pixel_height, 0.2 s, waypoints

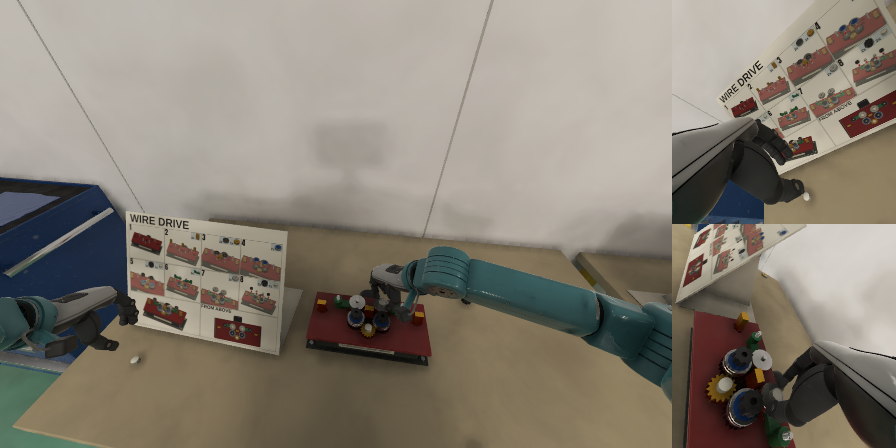R 112 498 345, 0 100 0, -53 0 85, 13, tips 15 27 125, 16 66 125, 6 44 74. L -408 434 234, -1 100 0, 11 0 -99, 33, tips 16 -23 125, 24 -70 126, 7 -70 126. Base. Camera 599, 0 61 79, 100 0 0

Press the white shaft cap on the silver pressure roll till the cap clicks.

R381300099t500499500i500500500m500500499 L118330165500500500499t500500500i500501500m500500500 B500500500
